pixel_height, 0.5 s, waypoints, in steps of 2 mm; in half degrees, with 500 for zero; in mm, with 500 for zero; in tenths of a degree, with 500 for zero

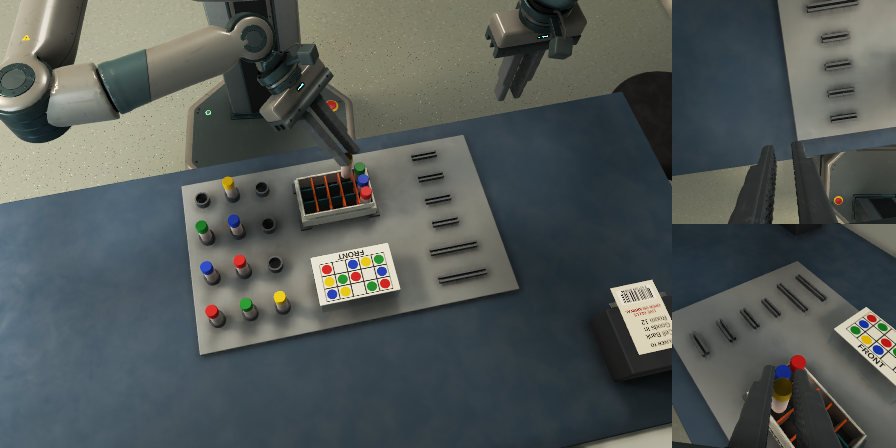R 16 863 539, 60 70 -39, -54 0 -84, 19. L 289 778 611, 0 100 0, -98 0 -20, 17. Base. Camera 1791, 0 91 42, 100 0 0

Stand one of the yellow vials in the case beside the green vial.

R345164444501501499481 L508089506 B500500500
